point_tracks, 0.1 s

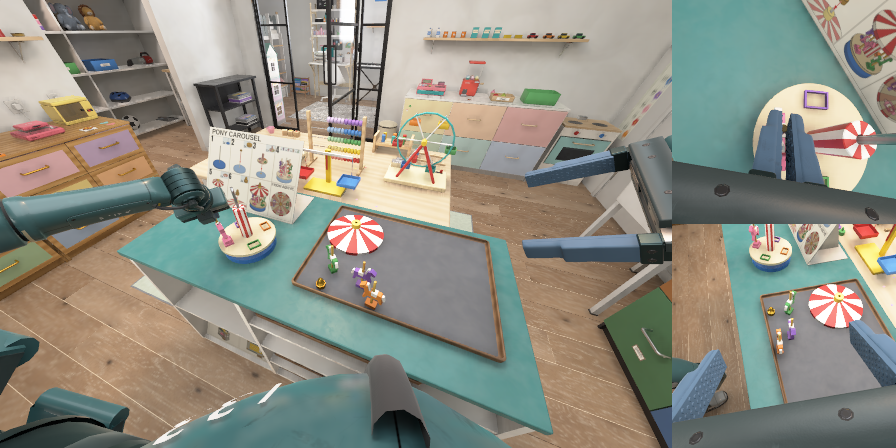R 239 -18 264, -65 12 75, 46 -72 52, 110. L -350 -26 638, -24 23 94, 88 -35 31, 6. Base. Camera 559, 0 -75 -66
0: (742.7, 181.5, 0.174)
1: (538.0, 251.2, 0.230)
2: (537.3, 174.7, 0.298)
10: (197.7, 200.6, 0.524)
11: (216.7, 212.5, 0.642)
12: (207.2, 215.6, 0.634)
base: (0.000, 0.000, 0.000)

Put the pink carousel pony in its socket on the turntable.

10: (201.9, 201.4, 0.526)
11: (217.6, 213.2, 0.642)
12: (210.1, 215.4, 0.635)
